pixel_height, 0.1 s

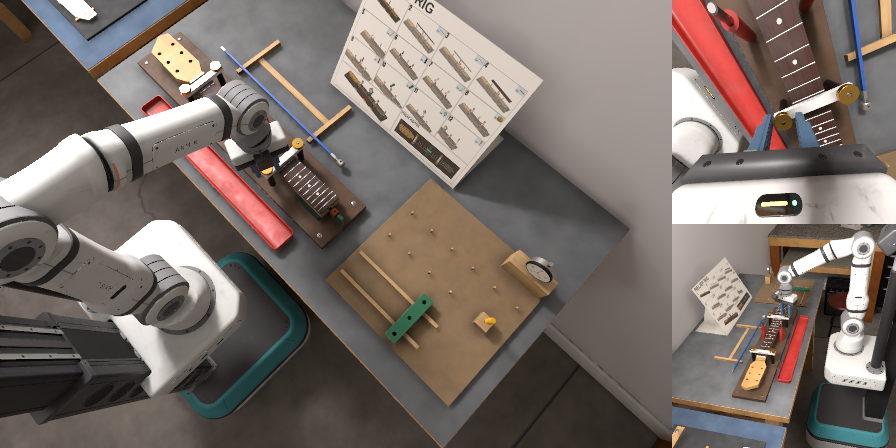R -164 799 386, 0 100 0, 91 0 41, 32. Camera 891, -2 95 31, 100 2 0

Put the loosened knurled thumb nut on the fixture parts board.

R266167092500563500500
